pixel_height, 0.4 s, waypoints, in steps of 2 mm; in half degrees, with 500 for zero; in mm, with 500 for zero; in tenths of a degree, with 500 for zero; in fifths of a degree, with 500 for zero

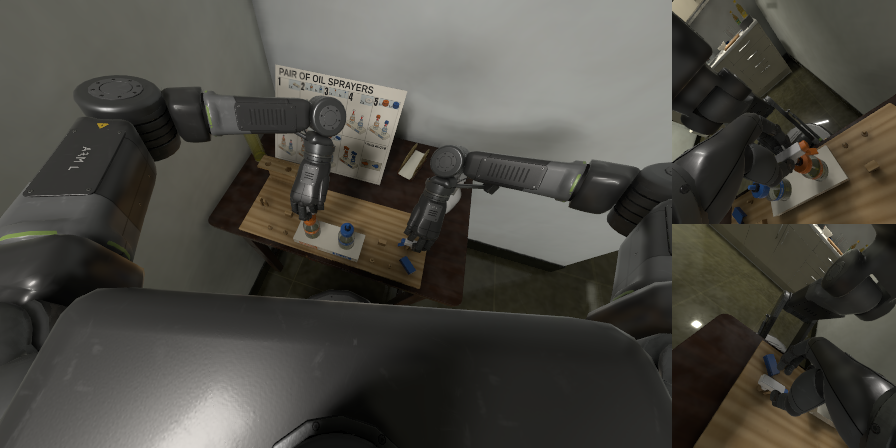R 233 580 238, -1 100 0, -32 0 -95, 31, tips 15 24 124, 24 70 125, 6 70 125, -10 40 66, -22 39 60. L -74 495 286, -1 100 -2, 33 2 94, 10, tips 15 -35 124, 24 -59 125, 5 -60 125, -11 -43 56, -22 -42 51. Base. Head 4 64. Camera 1426, 0 90 44, 100 0 0

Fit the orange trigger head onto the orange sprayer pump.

R419237423t500500500i500500500m500500500r499500499l500500500 L306208462500500500490t503471487i497517493m500515493r500500500l501501500
